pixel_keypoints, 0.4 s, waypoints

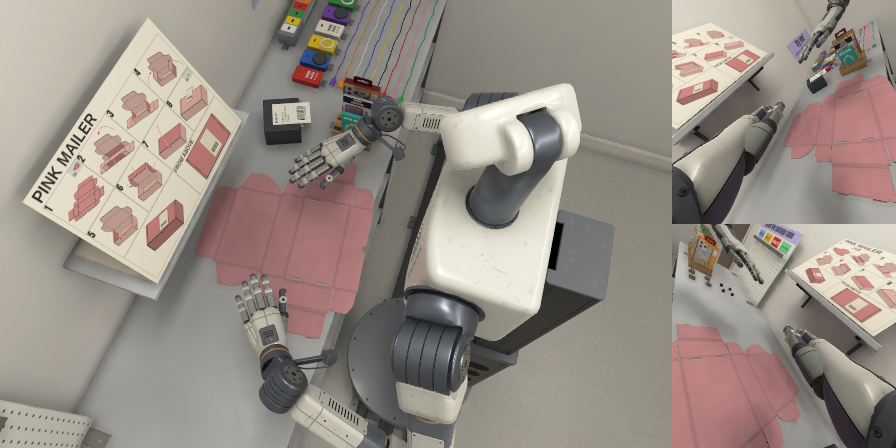R -19 -114 1315, -31 56 77, -81 26 -52, 30, tips 55 104 74, 27 143 97, 4 154 101, -18 145 97, -40 121 88. L -142 217 1160, -14 9 99, 31 95 -4, 30, tips 55 -104 74, 27 -143 97, 5 -153 102, -17 -144 98, -39 -121 88. Base. Camera 2122, 1 -42 -91

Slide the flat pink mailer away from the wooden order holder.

R518429610517460605504466616t500500500i500500500m500499500r500500501l499502497 L468655636470675617466650624i500500500m500500500r500500500l499498497
